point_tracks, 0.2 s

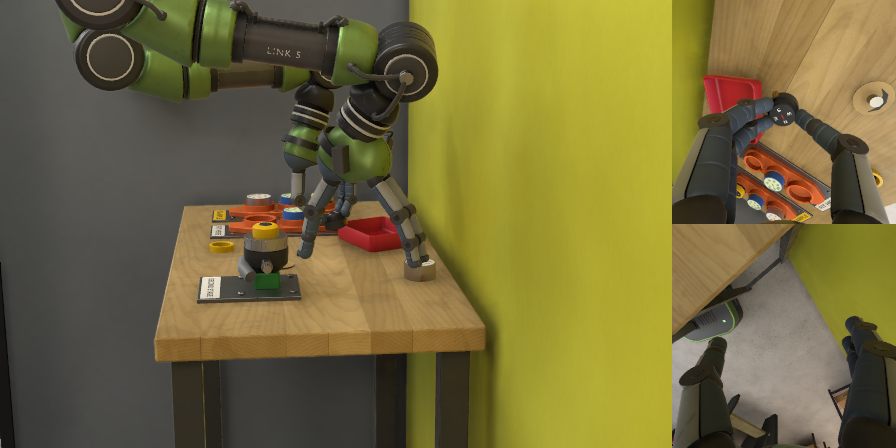R 29 31 1346, 7 97 23, 90 4 -43, 126, tips 0 -75 146, 12 74 147, -12 74 147. L -9 -21 1834, 29 90 31, -85 40 -35, 21, tips 0 19 145, 12 -20 147, -12 -19 147. Base. Camera 481, -1 -97 -23
0: (352.8, 150.2, 1.319)
1: (305.1, 245.8, 1.378)
2: (415.8, 251.8, 1.314)
3: (0.000, -0.075, 0.146)
4: (0.012, 0.074, 0.147)
5: (-0.012, 0.074, 0.147)
10: (307.7, 142.3, 1.796)
11: (319.0, 215.1, 1.826)
12: (340.5, 205.1, 1.841)
13: (0.000, 0.019, 0.145)
14: (0.012, -0.020, 0.147)
15: (-0.012, -0.019, 0.147)
base: (0.000, 0.000, 0.000)

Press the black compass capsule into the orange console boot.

0: (352.6, 150.1, 1.318)
1: (304.9, 245.7, 1.378)
2: (415.6, 251.7, 1.314)
10: (305.4, 138.8, 1.810)
11: (321.9, 208.9, 1.844)
12: (336.7, 202.9, 1.848)
13: (0.000, 0.003, 0.138)
14: (0.012, -0.006, 0.141)
15: (-0.012, -0.003, 0.141)
